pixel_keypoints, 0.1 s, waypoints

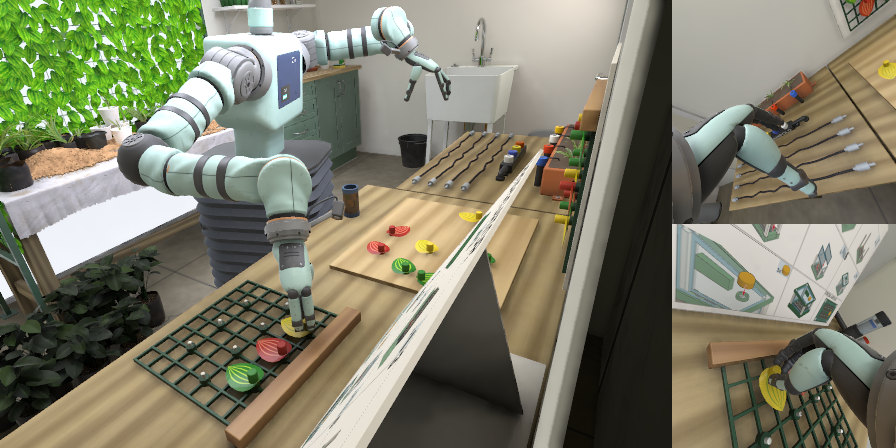R -44 137 582, 8 89 44, 5 44 -90, 10, tips 13 28 104, 20 52 105, 5 48 104. L 236 -331 1045, 7 89 45, -97 -4 24, 81, tips 13 10 103, 18 -89 104, 3 -90 105. Camera 412, -7 -89 -45

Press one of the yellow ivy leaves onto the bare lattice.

R457517485468612499467643472t500492500i500507500m500512501 L590235501569310501609309501
